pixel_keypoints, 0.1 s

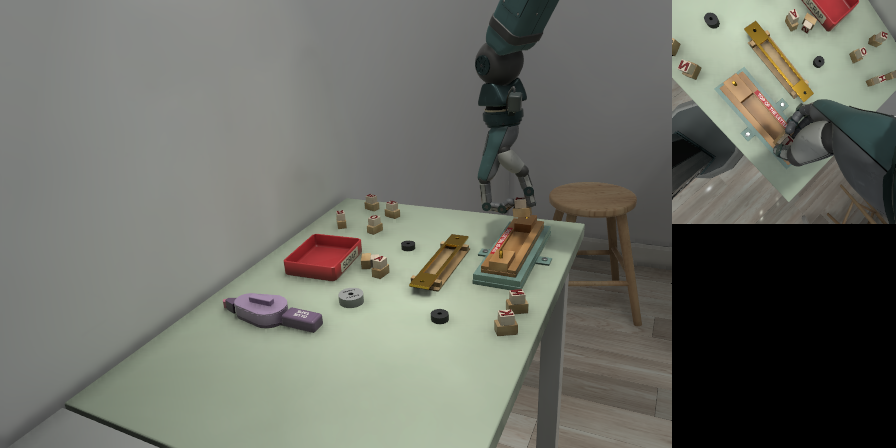R 325 -38 1007, 67 74 -1, -64 59 50, 11, tips 15 46 122, 23 70 99, 5 73 104. Base. Camera 473, -10 -92 -39

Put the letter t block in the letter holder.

R642388501694461503685471498t501511495i500498500m500498500 B500500500
